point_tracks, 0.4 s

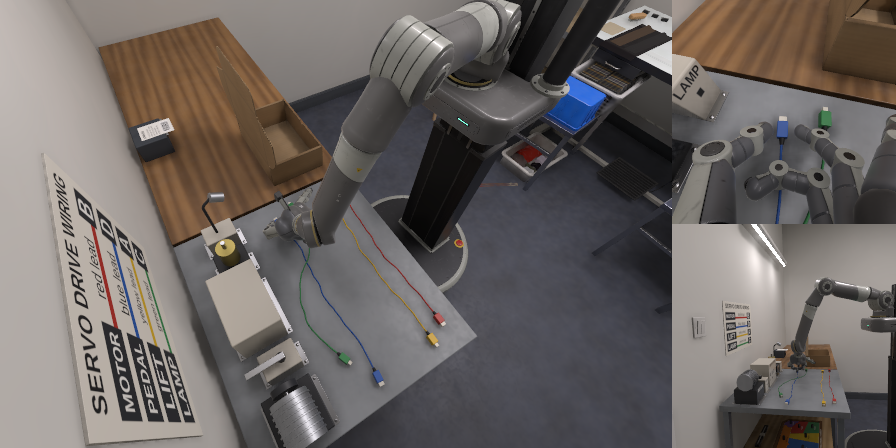R -172 -11 988, -47 -7 88, 75 -55 36, 28, tips 0 -27 176, 30 126 155, 0 24 178, -30 -25 119. Camera 1669, 1 -54 -84
0: (293.7, 222.2, 0.883)
1: (273.5, 223.8, 0.979)
2: (286.0, 215.3, 0.997)
3: (0.000, -0.027, 0.176)
4: (0.030, 0.126, 0.155)
5: (0.000, 0.024, 0.178)
6: (-0.030, -0.025, 0.119)

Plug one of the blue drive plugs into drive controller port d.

0: (294.2, 225.3, 0.895)
1: (274.1, 226.7, 0.992)
2: (286.5, 218.2, 1.009)
